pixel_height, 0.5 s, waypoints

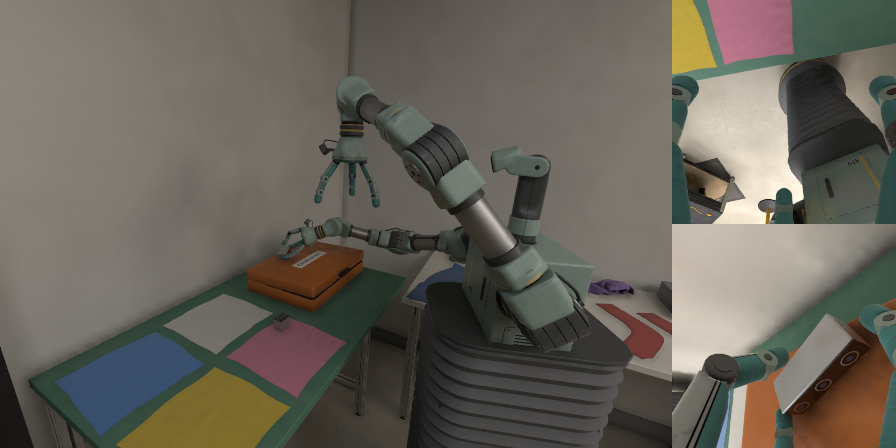R -207 476 1271, -93 38 1, 38 93 -1, 86, tips 0 -4 144, 65 37 146, -64 37 147. L 38 157 779, 0 100 0, 16 0 99, 142, tips 0 82 147, 71 -41 147, -71 -41 147. Base. Camera 622, 1 28 96, 100 -4 0

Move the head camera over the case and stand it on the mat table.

R283244140t500500500i500500500m500500500 L348196465500500500500 B500500500
